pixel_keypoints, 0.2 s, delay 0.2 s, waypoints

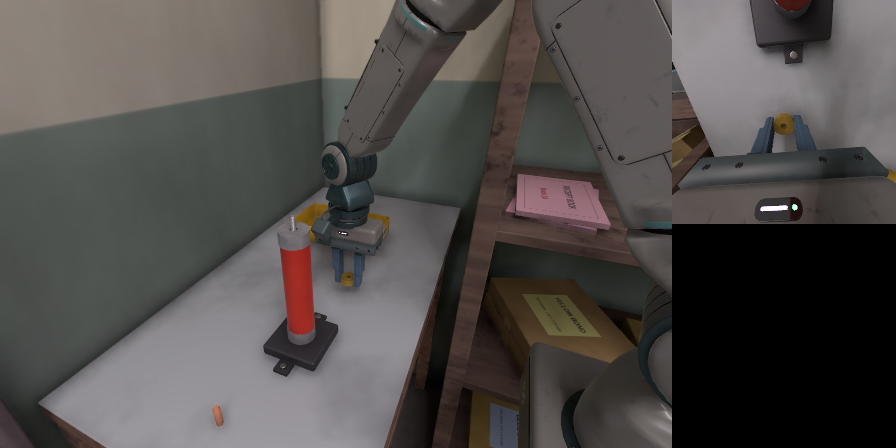R 24 99 646, 1 89 46, -91 -18 37, 27. Camera 424, -1 -89 -46

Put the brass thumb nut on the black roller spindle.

R508409398519509420497509395
